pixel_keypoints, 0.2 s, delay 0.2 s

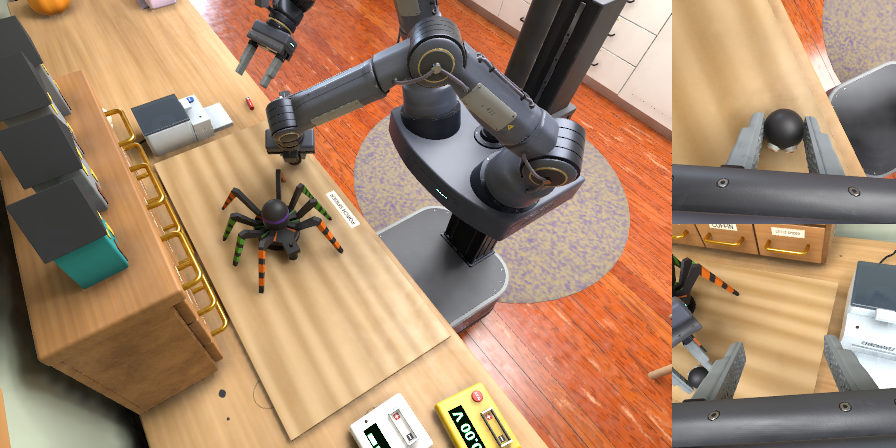R -202 -361 1029, -51 86 9, -79 -51 35, 72. L -107 -177 1074, -2 15 99, 100 -2 2, 35. Base. Camera 821, 0 -58 -82

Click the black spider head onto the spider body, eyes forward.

R441212500 L452341409459371420451371419 B500500500
